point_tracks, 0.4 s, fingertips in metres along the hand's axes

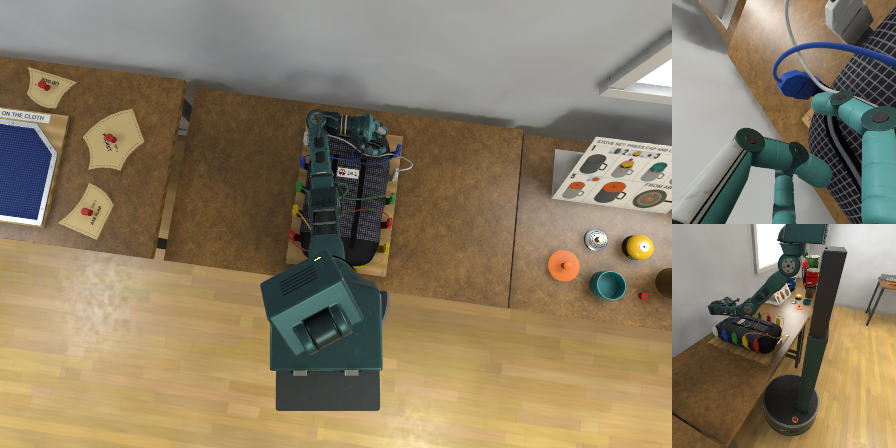R 166 -280 1380, 78 14 62, -63 5 78, 52, tips 0 29 107, 32 18 153, -32 18 152. Base. Camera 1524, -1 -12 -99
0: (358.7, 127.0, 1.306)
1: (394.1, 135.0, 1.352)
2: (378.2, 139.5, 1.408)
3 thumb: (0.000, 0.029, 0.107)
4 index: (0.032, 0.018, 0.153)
5 middle: (-0.032, 0.018, 0.152)
base: (0.000, 0.000, 0.000)

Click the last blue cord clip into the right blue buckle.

0: (350.9, 117.9, 1.267)
1: (387.6, 126.1, 1.313)
2: (371.5, 131.2, 1.369)
3 thumb: (0.000, 0.029, 0.106)
4 index: (0.032, 0.019, 0.152)
